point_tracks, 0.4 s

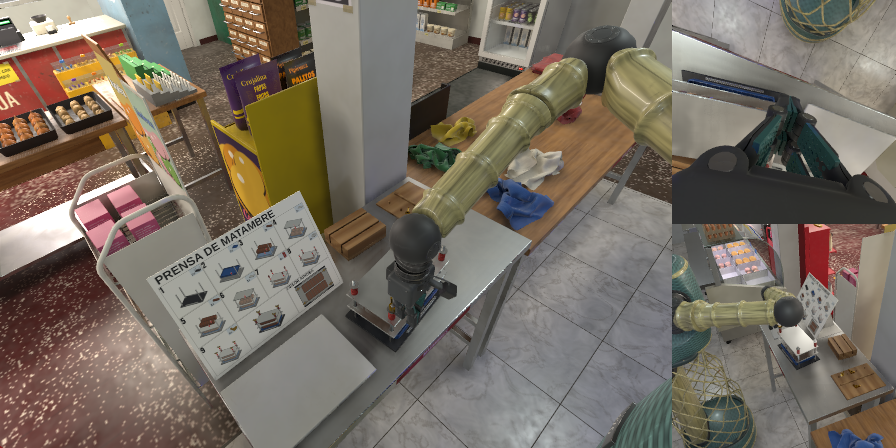R 153 192 776, 8 73 68, -70 53 -48, 0. Base. Camera 1722, -8 -72 -69
0: (410.0, 278.2, 0.694)
1: (409.4, 310.2, 0.781)
2: (403.7, 316.3, 0.771)
base: (0.000, 0.000, 0.000)

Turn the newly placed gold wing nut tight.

0: (374.0, 266.5, 0.725)
1: (377.6, 298.7, 0.811)
2: (371.8, 304.5, 0.801)
base: (0.000, 0.000, -0.002)
